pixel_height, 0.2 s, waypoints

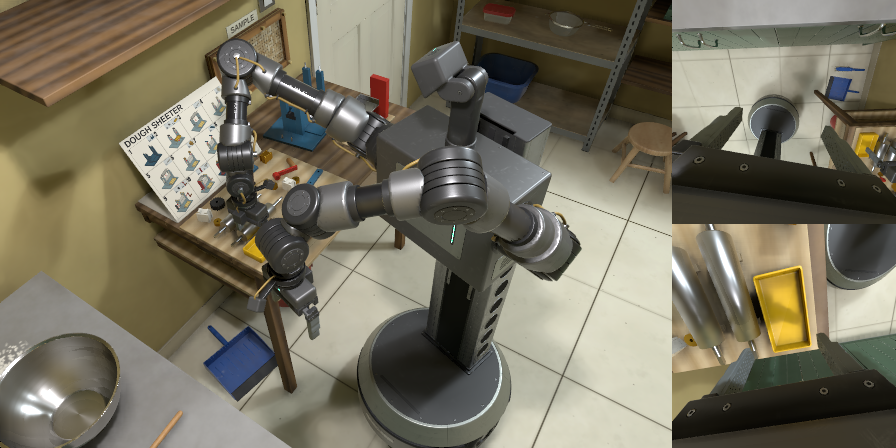R -296 1121 1022, 0 100 1, 84 1 -54, 88. L -126 886 585, 0 100 0, -65 0 76, 110. Base. Camera 1213, -4 73 68, 100 5 0

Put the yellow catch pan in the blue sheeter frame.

R253234090499503500500 L294312328 B500500500
